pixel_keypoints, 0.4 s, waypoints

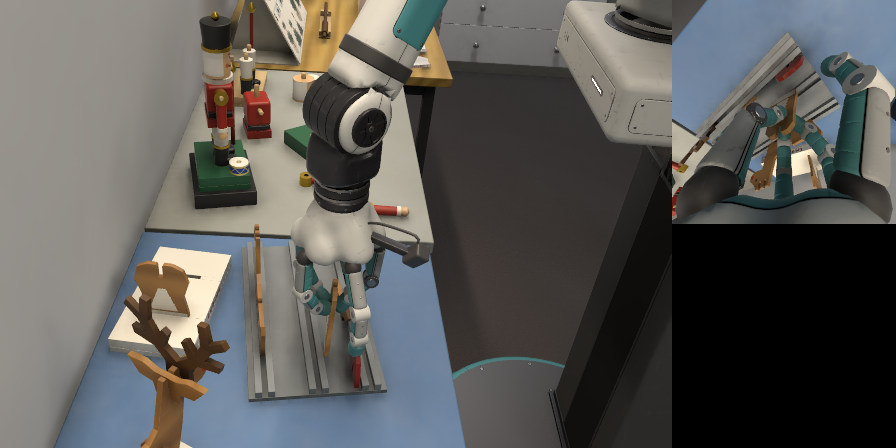R -3 95 815, -6 82 57, -100 -2 -7, 4, tips 0 -7 146, 70 -23 147, 7 10 143, -6 9 143, -70 -23 147. Base. Camera 637, 6 -82 -57

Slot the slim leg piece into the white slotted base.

R482388471484523472469527466t500516488i500500500m494492495r506491494l500500500
